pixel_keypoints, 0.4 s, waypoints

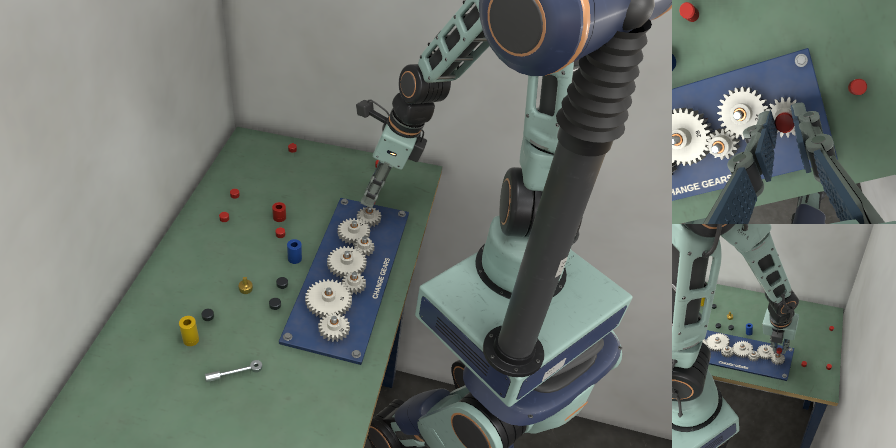R 71 -62 1362, -28 62 73, 30 -67 68, 19. Camera 992, 2 -71 -70

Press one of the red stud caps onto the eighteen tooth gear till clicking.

R554394502532461507535452497
